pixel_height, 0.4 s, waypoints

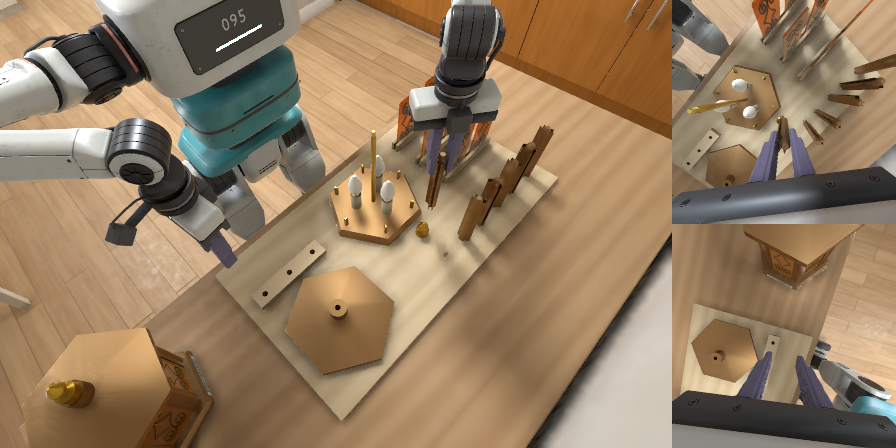R -255 567 296, 0 100 0, -79 0 62, 44. L 148 553 454, 1 100 -1, 100 -1 10, 20. Base. Camera 781, -7 85 52, 100 8 0

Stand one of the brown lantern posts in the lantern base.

R218251213500500500500 L417157207501542500490 B500500500
